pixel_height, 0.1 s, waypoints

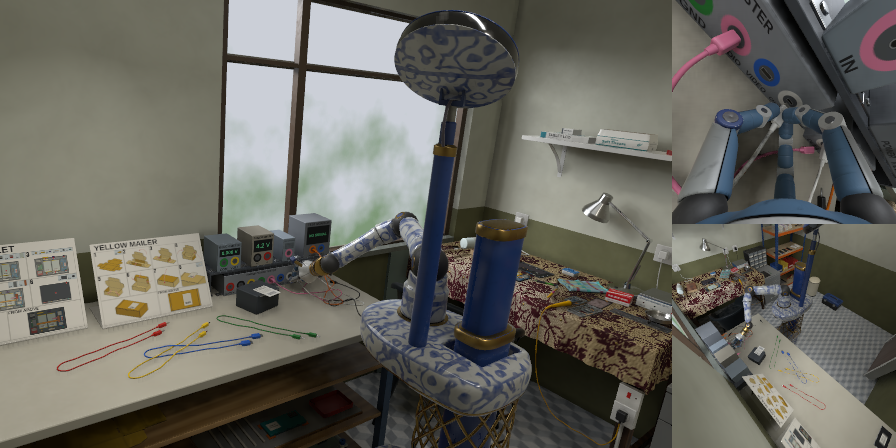R -108 775 1974, -57 51 64, 59 -28 75, 5, tips 0 -14 146, 5 4 142, -9 8 145. Base. Camera 818, 2 26 97, 100 -9 0

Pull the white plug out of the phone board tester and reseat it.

R292275043502501502495t500508496i498499499m508488493 B500499500
